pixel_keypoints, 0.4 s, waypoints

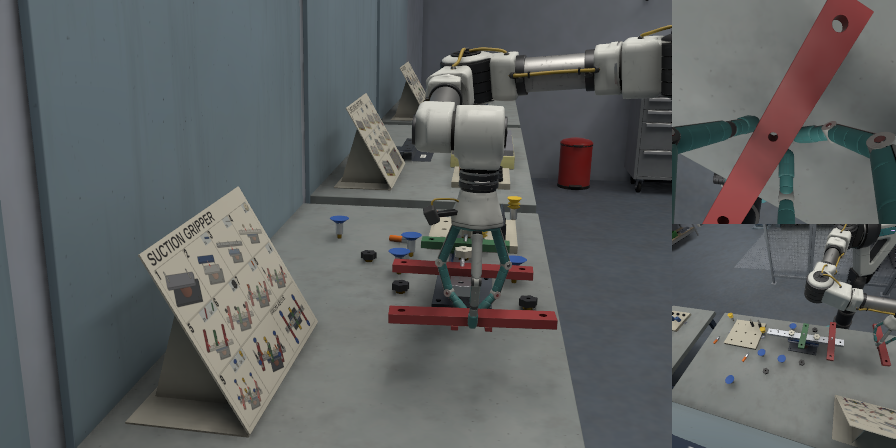R 216 142 1269, 0 96 27, 12 -27 96, 29, tips 0 -33 199, 12 10 196, -12 10 196. Base. Camera 603, 0 -96 -27

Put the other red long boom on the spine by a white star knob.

R639446552636555556636546544t500529492i502481496m498481496 B500500500
